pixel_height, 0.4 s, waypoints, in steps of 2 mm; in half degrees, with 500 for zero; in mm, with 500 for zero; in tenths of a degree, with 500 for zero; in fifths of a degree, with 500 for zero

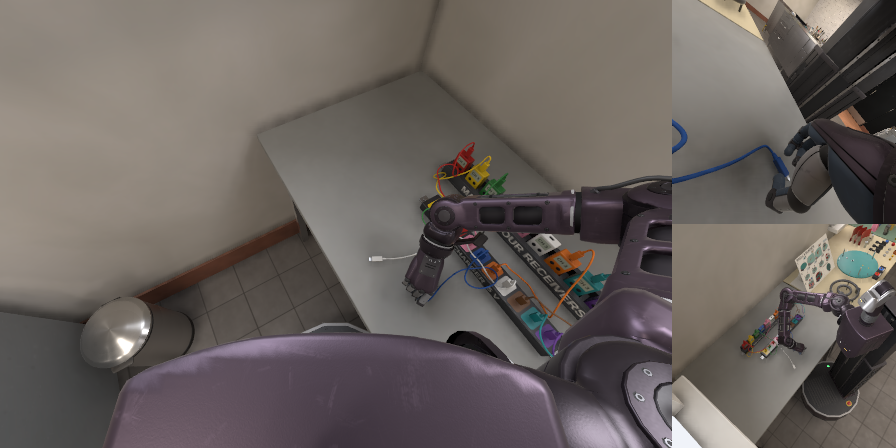R 190 612 148, -1 100 -2, -35 -2 -93, 15, tips 14 20 90, 14 59 92, 5 36 62, -8 34 55, -18 33 50. Base. Head 0 63. Camera 1433, 0 89 45, 100 0 0

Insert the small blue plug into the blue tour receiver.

R414290410490540506501t500500500i500501500m500500500r500500500l500500500 B500500500 E501500
